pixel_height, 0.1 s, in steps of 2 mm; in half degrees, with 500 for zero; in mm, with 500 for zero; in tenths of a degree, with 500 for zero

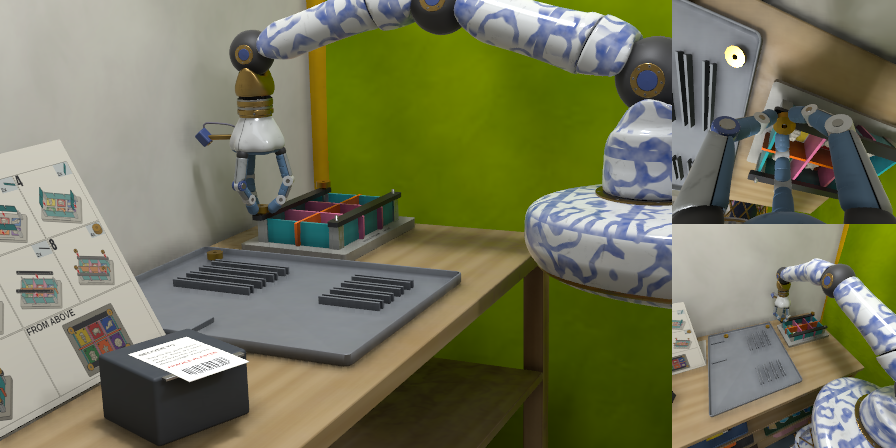R -142 404 1828, 0 100 -2, 60 1 80, 21, tips 0 -17 146, 17 4 145, -18 8 146. Base. Camera 1286, -1 24 97, 100 4 0

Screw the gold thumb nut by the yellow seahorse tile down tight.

R261203441500523499484t501512494i483504494m512487492 B500500500
